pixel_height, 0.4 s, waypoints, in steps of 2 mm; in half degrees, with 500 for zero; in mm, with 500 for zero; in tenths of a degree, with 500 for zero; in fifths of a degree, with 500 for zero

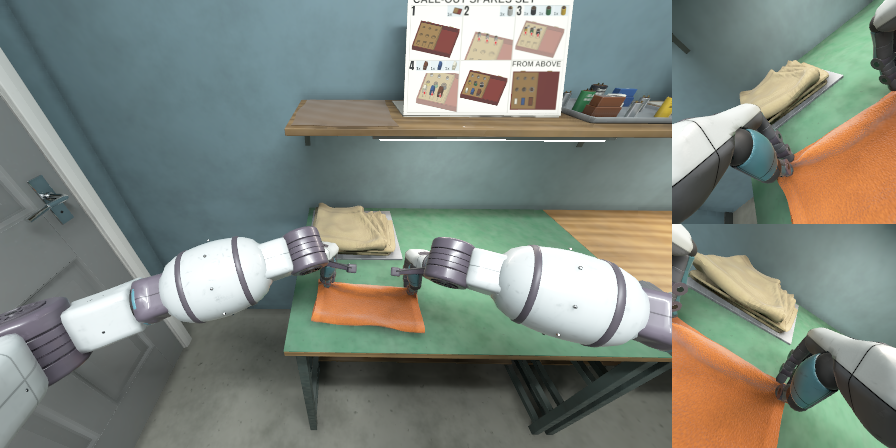R 212 576 464, 1 100 1, 11 -1 99, 0, tips 23 49 152, 30 70 154, 6 68 154. L -24 577 495, 0 100 2, -15 2 -99, 0, tips 22 -47 155, 32 -64 156, 6 -62 155. Base. Head 0 37. Camera 1403, 0 60 80, 100 0 0

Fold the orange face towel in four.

R408288405499500500500t501514495i500489496m500497498 L327280405499500500500t502476491i497517494m500505498 B500500500
